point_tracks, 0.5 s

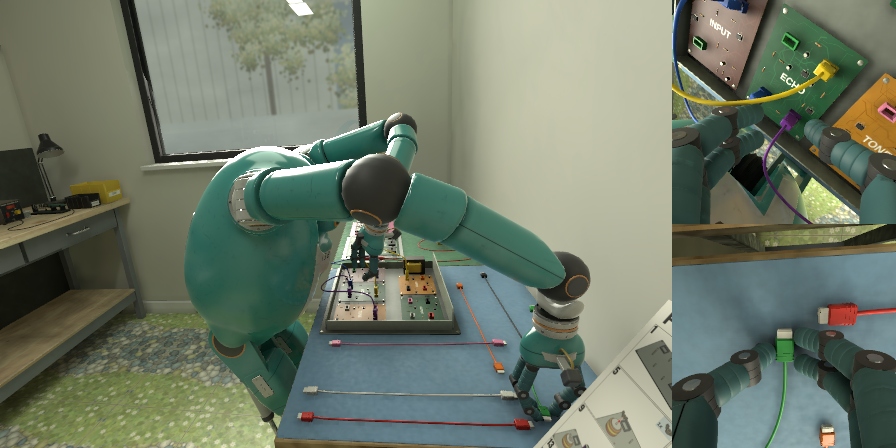R 342 298 600, 8 95 30, -99 3 15, 14, tips 0 -15 146, 12 16 148, -12 15 147. L 71 123 991, -16 76 63, 33 64 -70, 31, tips 0 25 145, 12 -23 147, -12 -23 146. Base. Camera 501, -8 -96 -28
0: (551.4, 342.6, 0.564)
1: (555.2, 405.7, 0.597)
2: (533.1, 404.9, 0.602)
3: (0.000, -0.015, 0.146)
4: (0.012, 0.016, 0.148)
5: (-0.012, 0.015, 0.147)
10: (371.2, 235.7, 0.916)
11: (364.9, 275.5, 0.973)
12: (357.9, 261.9, 1.008)
13: (0.000, 0.025, 0.145)
14: (0.012, -0.023, 0.147)
15: (-0.012, -0.023, 0.146)
base: (0.000, 0.000, 0.000)

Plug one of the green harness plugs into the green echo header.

0: (552.1, 345.1, 0.565)
1: (551.8, 407.6, 0.599)
2: (538.7, 407.2, 0.602)
4: (0.012, 0.007, 0.147)
5: (-0.012, 0.015, 0.146)
10: (371.6, 235.8, 0.915)
11: (365.3, 275.6, 0.973)
12: (358.2, 262.0, 1.008)
14: (0.012, -0.024, 0.146)
